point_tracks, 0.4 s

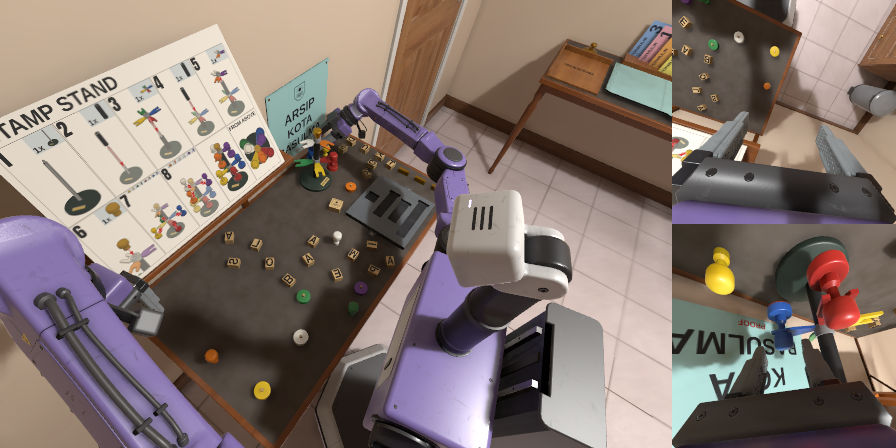R -64 -291 1166, -79 49 37, 25 80 -55, 48. L -286 155 451, -7 58 81, -41 72 -55, 94. Base. Camera 1673, 8 -58 -81
0: (343.9, 118.6, 1.121)
1: (314.5, 133.2, 1.185)
2: (318.7, 146.2, 1.147)
10: (73.4, 304.0, 0.353)
11: (88.6, 379.7, 0.419)
12: (153.4, 302.1, 0.482)
base: (0.000, 0.000, 0.000)

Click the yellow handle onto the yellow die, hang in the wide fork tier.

0: (363.4, 103.7, 1.092)
1: (332.2, 119.5, 1.155)
2: (337.1, 132.4, 1.117)
10: (73.8, 304.4, 0.353)
11: (88.9, 380.0, 0.419)
12: (153.8, 302.3, 0.482)
